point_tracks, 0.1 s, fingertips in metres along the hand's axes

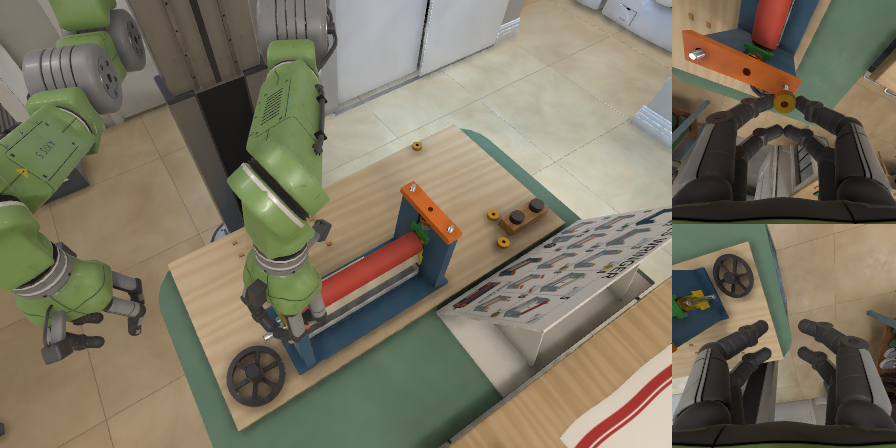R -309 137 563, 3 55 84, -94 30 -16, 33, tips 18 -25 147, 18 24 146, -18 24 147, -18 -24 146. L -74 134 566, -8 66 75, 80 49 -34, 20, tips 18 18 146, 18 -18 146, -18 -8 143, -18 7 143. Base. Camera 800, -3 -55 -83
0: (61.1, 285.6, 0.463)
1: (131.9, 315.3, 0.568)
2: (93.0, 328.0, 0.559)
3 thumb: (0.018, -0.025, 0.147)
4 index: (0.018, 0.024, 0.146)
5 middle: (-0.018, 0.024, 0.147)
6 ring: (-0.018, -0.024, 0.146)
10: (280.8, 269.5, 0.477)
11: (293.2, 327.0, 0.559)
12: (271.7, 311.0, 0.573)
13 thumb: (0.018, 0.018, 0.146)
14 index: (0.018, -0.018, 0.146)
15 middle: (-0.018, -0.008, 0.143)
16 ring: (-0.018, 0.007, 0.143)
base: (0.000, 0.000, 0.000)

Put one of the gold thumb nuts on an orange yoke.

0: (61.3, 284.9, 0.463)
1: (132.0, 314.8, 0.568)
2: (93.2, 327.4, 0.559)
3 thumb: (0.018, -0.024, 0.147)
4 index: (0.018, 0.024, 0.147)
5 middle: (-0.018, 0.025, 0.147)
6 ring: (-0.018, -0.024, 0.147)
10: (281.7, 274.0, 0.483)
11: (290.9, 326.7, 0.569)
12: (277.6, 316.9, 0.577)
13 thumb: (0.019, 0.010, 0.144)
14 index: (0.017, -0.007, 0.142)
15 middle: (-0.018, -0.008, 0.142)
16 ring: (-0.018, 0.006, 0.143)
